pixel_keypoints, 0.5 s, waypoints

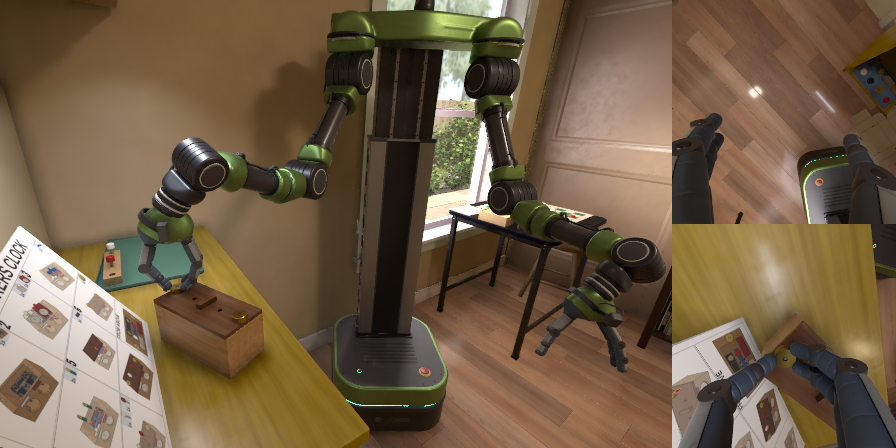R -311 112 616, -2 94 34, 94 -9 32, 15, tips 0 -16 146, 12 15 146, -12 16 147. L 533 288 695, -9 99 12, -97 -11 21, 126, tips 0 75 145, 12 -74 147, -12 -74 147. Base. Camera 1258, 3 -94 -34

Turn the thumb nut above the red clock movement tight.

R331500503338582525342589482t500501500i500499501m500498500 L750616500 B500500500
